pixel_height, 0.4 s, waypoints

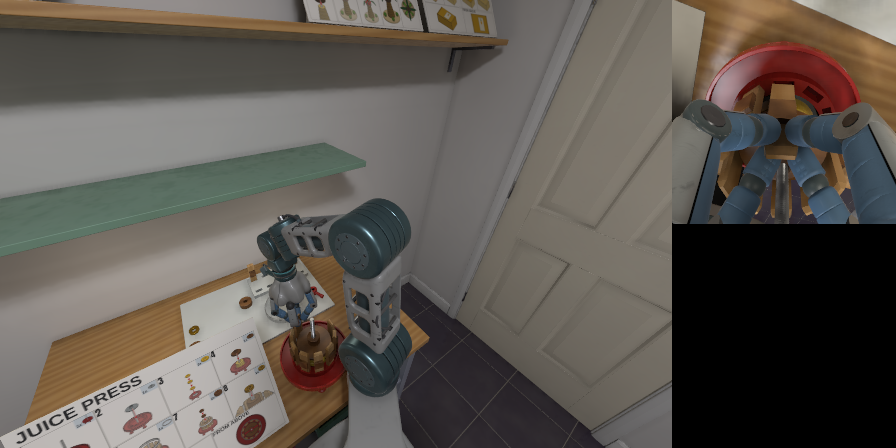R -113 615 437, 11 99 -8, 98 -10 16, 15, tips 0 -17 156, 15 0 156, 0 17 156, -17 0 156. Base. Camera 781, 0 55 83, 100 0 0

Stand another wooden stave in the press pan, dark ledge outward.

R296316160498495499486t500509496i481500489m500481490r518500490 B500500500
